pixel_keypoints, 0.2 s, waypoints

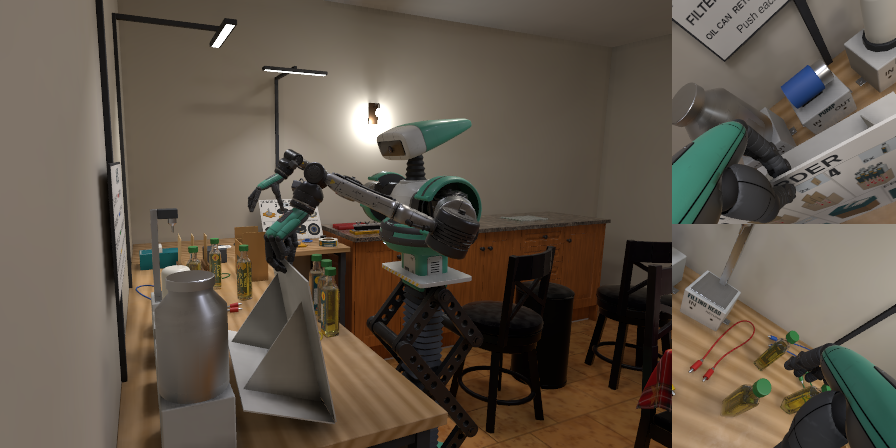R -263 -59 1685, -1 99 14, -96 3 -28, 96, tips 15 -12 123, 21 106 124, 4 106 125, -13 107 122, -28 104 102. L -117 98 1027, 14 97 21, 90 -21 38, 0, tips 13 -42 123, 19 -53 125, 8 -54 125, -10 -43 56, -22 -42 51. Base. Camera 547, 1 -99 -15

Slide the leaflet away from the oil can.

R430429500446475500416476500 L458482500470555501459559498t505469484i501516492m498512493r500500500l500500500 B500500500
